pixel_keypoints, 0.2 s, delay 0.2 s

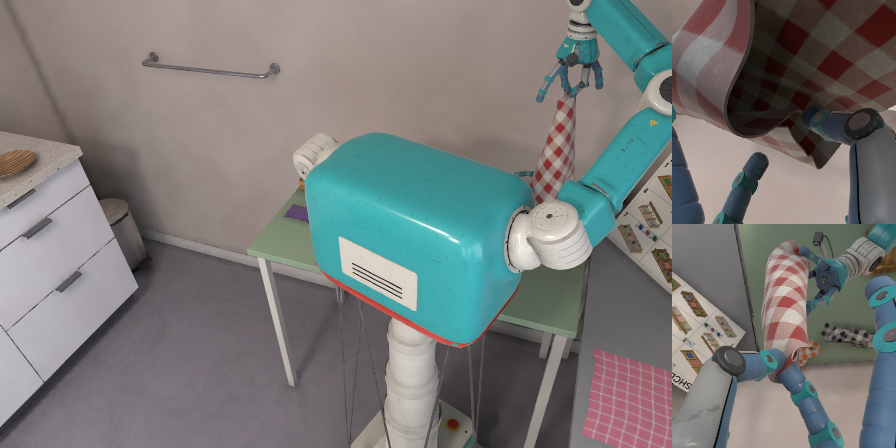R 530 -300 1160, 9 78 62, -27 -58 77, 0, tips 0 -8 121, 75 0 122, 0 3 119, -75 0 122. L 535 -102 1358, 82 -38 -42, 41 91 -3, 39, tips 0 26 124, 96 0 108, 0 -26 123, -91 0 113. Base. Camera 1095, -9 -78 -62

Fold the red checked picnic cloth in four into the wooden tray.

R742222500t500527476i501500500m500467465r500500500 L656467503704455503694425503i500500500m500500500r497500497
